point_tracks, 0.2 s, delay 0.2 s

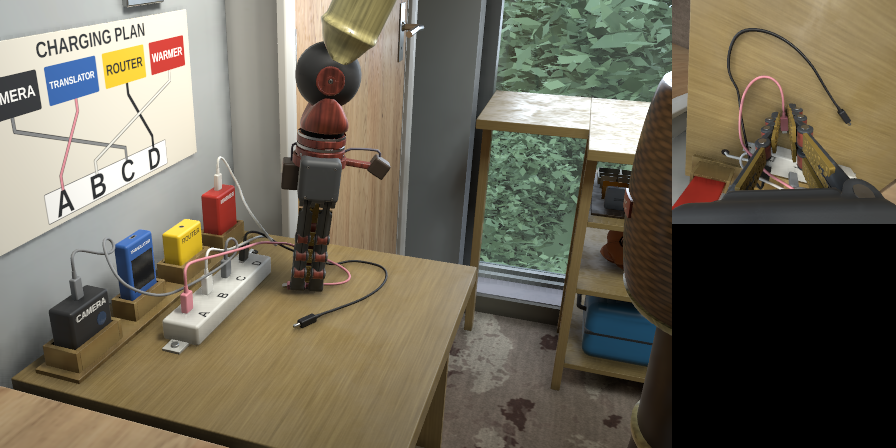R -41 70 950, -11 92 38, 9 39 -92, 12. Base. Camera 457, 1 -92 -39
0: (314.6, 192.4, 0.904)
1: (305.5, 267.6, 0.964)
2: (306.6, 278.1, 0.935)
base: (0.000, 0.000, 0.000)

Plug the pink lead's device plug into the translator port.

0: (315.0, 187.9, 0.894)
1: (303.4, 264.5, 0.952)
2: (305.5, 271.6, 0.933)
